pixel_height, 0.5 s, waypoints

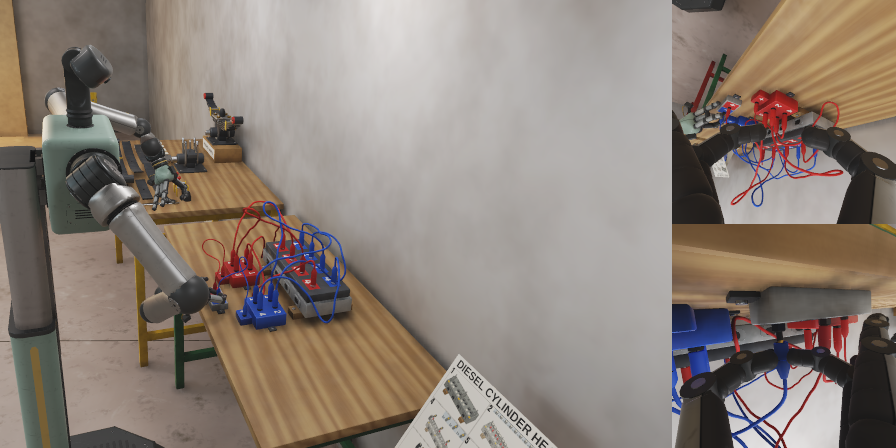R -306 972 1667, 52 36 78, -83 -2 56, 7, tips 0 -15 129, 23 83 143, 0 10 131, -23 77 145. L -536 804 2049, 50 82 -27, 46 0 89, 31, tips 0 25 129, 23 -103 129, 0 -23 130, -23 -101 131. Base. Camera 1026, 3 38 92, 100 -9 0

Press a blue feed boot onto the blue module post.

R218293052500500500493t500510493i500505497m500483488r500500500 L178201222t500500500i500500500m500500500r500498498 B500500500
